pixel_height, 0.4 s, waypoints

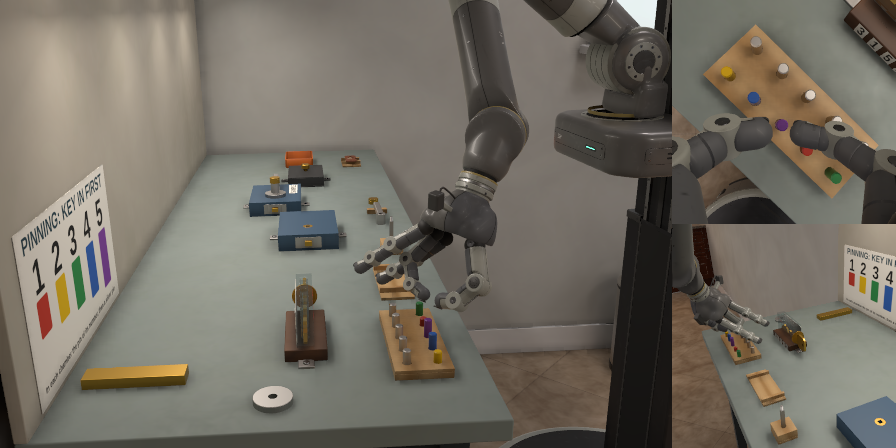R 130 432 974, -41 85 -33, -70 -6 71, 13, tips 0 -21 157, 30 124 158, 0 15 159, -30 121 160. Base. Camera 504, -1 30 95, 100 3 0

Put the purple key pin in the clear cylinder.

R427318043500501500499t500502501i500501499m500502501r500503497
